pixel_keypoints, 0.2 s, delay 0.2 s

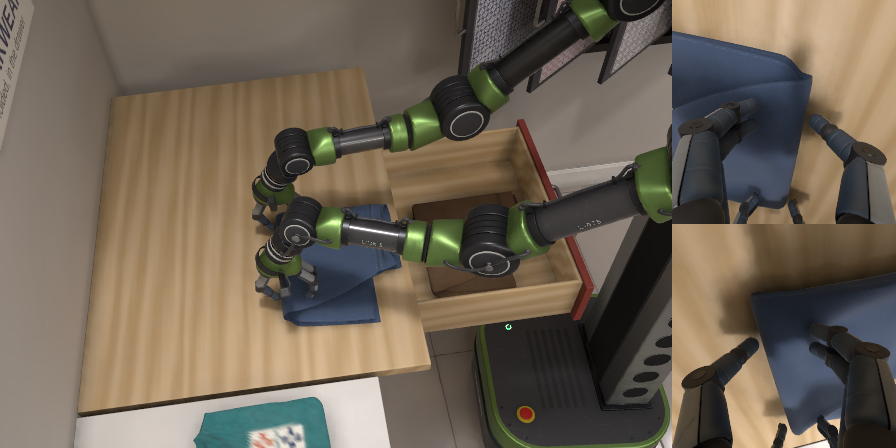R -114 -2 1587, 18 60 78, 98 -12 -13, 56, tips 0 -37 146, 12 36 146, -12 36 146. L -94 143 1472, 17 59 79, -98 20 6, 56, tips 0 37 145, 12 -36 146, -12 -36 146. Base. Camera 1453, -5 -61 -79

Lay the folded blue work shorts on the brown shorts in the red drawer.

R437455510434507509466501509t500500500i500500500m500500500 L442562511438613511474601510t500500500i500500500m500500500 B500500500
